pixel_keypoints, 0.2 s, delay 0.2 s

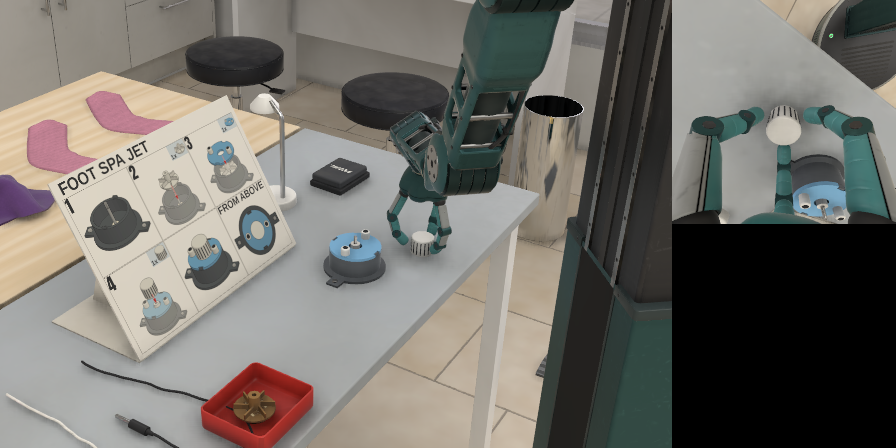R 160 24 1716, -2 87 50, -50 42 -75, 54, tips 0 -36 153, 30 18 152, -30 17 153. Base. Camera 899, 2 -87 -50

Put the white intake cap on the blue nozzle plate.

R590432500593508498578529502t500507500i496498500m504497500 B500500500
